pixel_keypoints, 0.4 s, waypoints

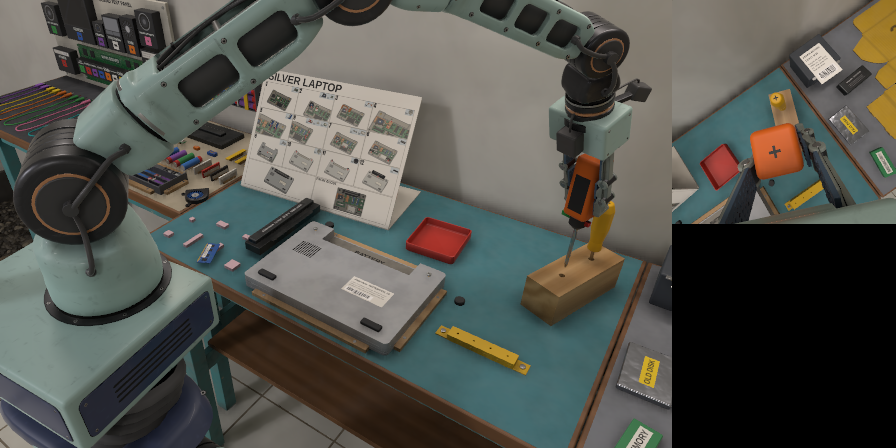R 411 -46 892, 29 66 69, 56 47 -68, 41. Base. Camera 709, -2 -83 -56

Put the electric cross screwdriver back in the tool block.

R748380504733452500760472507 B500500500
